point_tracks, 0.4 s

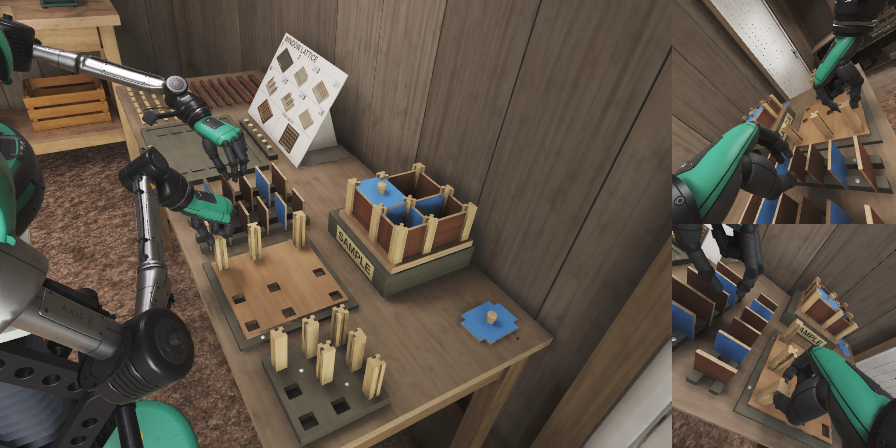R -241 30 931, -5 77 63, 91 -24 35, 5, tips 15 33 123, 16 61 124, 6 45 63, -10 43 56, -22 42 51. L -240 -113 1045, 23 87 43, -82 -7 57, 18, tips 15 -30 124, 24 -63 125, 6 -64 125, -10 -40 66, -21 -39 60. Base. Camera 703, 6 -79 -61
0: (209.6, 189.4, 0.855)
1: (211.2, 238.9, 0.927)
2: (223.1, 236.0, 0.935)
3: (0.015, 0.033, 0.123)
4: (0.016, 0.061, 0.124)
5: (0.006, 0.045, 0.063)
6: (-0.010, 0.043, 0.056)
7: (-0.022, 0.042, 0.051)
10: (212.5, 123.3, 0.993)
11: (225.0, 173.7, 1.056)
12: (236.4, 173.8, 1.034)
13: (0.015, -0.030, 0.124)
14: (0.024, -0.063, 0.125)
15: (0.006, -0.064, 0.125)
16: (-0.010, -0.040, 0.066)
17: (-0.021, -0.039, 0.060)
base: (0.000, 0.000, 0.000)

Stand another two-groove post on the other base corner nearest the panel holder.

0: (209.6, 189.5, 0.855)
1: (207.0, 240.1, 0.924)
2: (227.2, 235.1, 0.938)
3: (0.015, 0.021, 0.124)
4: (0.015, 0.072, 0.125)
5: (0.007, 0.044, 0.070)
6: (-0.010, 0.040, 0.065)
7: (-0.022, 0.040, 0.057)
10: (212.5, 123.3, 0.993)
11: (224.9, 173.7, 1.056)
12: (236.5, 173.8, 1.034)
14: (0.024, -0.064, 0.126)
17: (-0.022, -0.039, 0.060)
